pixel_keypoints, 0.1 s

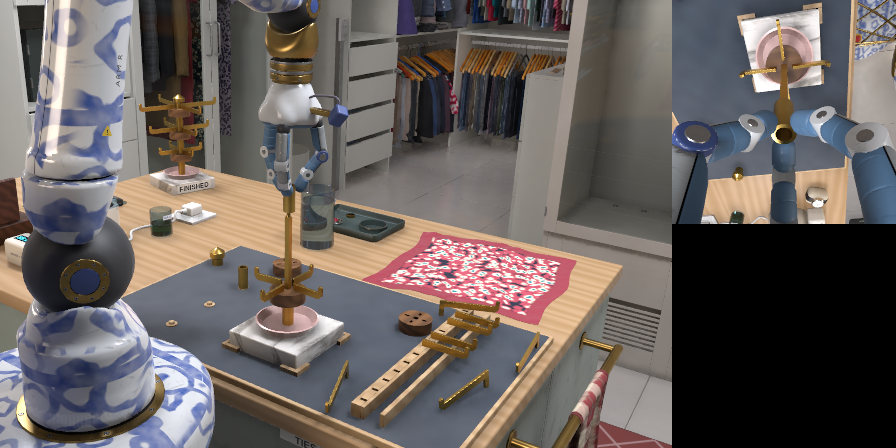R -68 -59 1042, -4 94 35, -95 7 -31, 12, tips 0 -14 146, 12 7 147, -13 7 147. Base. Camera 572, 3 -94 -34

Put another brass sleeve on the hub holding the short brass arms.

R454320501460441500446443503t500508496i489494494m512493494 B500500500
